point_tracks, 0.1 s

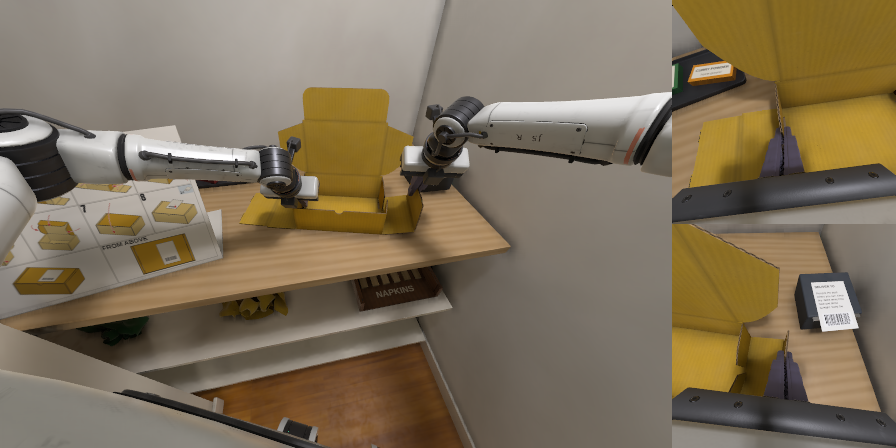R 214 -92 616, 5 29 96, 100 6 -7, 2. L -99 -63 666, 5 15 99, 100 6 -6, 3. Base. Head 13 45. Camera 1296, 0 -71 -71
0: (428.1, 166.5, 0.501)
1: (408.7, 189.4, 0.617)
2: (417.0, 189.8, 0.615)
10: (292.1, 189.7, 0.548)
11: (305.6, 201.9, 0.665)
12: (298.1, 201.4, 0.667)
base: (0.000, 0.000, 0.000)
head: (0.223, 0.788)

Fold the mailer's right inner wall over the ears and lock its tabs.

0: (427.7, 161.4, 0.493)
1: (407.5, 185.5, 0.609)
2: (416.4, 186.0, 0.607)
10: (292.2, 192.0, 0.554)
11: (305.1, 204.8, 0.671)
12: (298.5, 204.4, 0.673)
